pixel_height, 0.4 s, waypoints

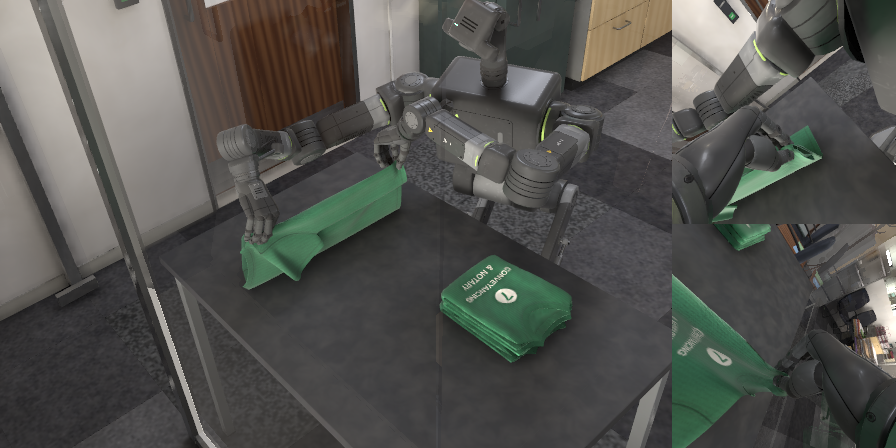R -256 981 1225, -23 97 -10, 62 6 -78, 0, tips 15 34 125, 22 48 125, 6 50 127, -12 47 122, -28 49 110. L 71 980 1494, -3 100 5, 63 6 -77, 0, tips 15 -36 125, 22 -51 126, 6 -52 126, -12 -47 122, -28 -49 109. Base. Camera 1152, -5 62 79, 100 9 0

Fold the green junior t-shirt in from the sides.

R268247155505501505499t504536483i496481491m498487493r500500500l500500500 L403171155506500504500t505463482i498520491m499511494r500500500l500500500 B500500500
